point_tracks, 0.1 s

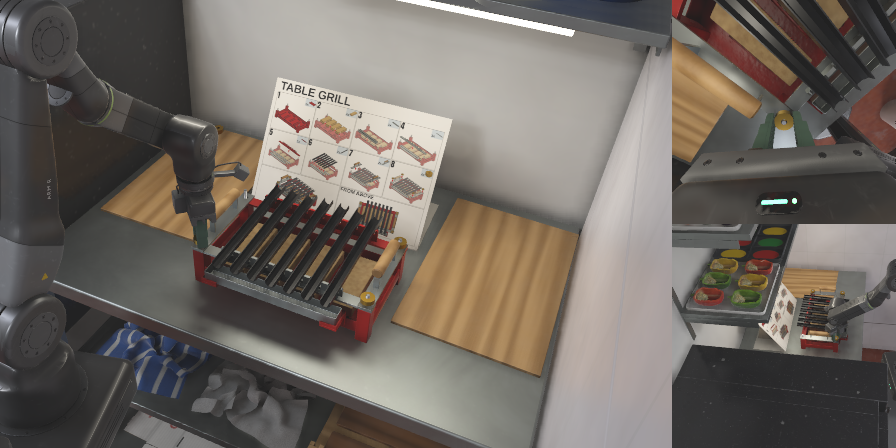R -270 25 1332, -6 78 62, 36 60 -71, 25. Base. Camera 982, 6 -78 -62
0: (195.3, 186.6, 1.257)
1: (197.1, 228.8, 1.348)
2: (202.0, 242.7, 1.316)
base: (0.000, 0.000, 0.000)

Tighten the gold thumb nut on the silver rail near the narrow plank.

0: (194.7, 186.3, 1.257)
1: (200.2, 232.2, 1.340)
2: (197.5, 238.6, 1.324)
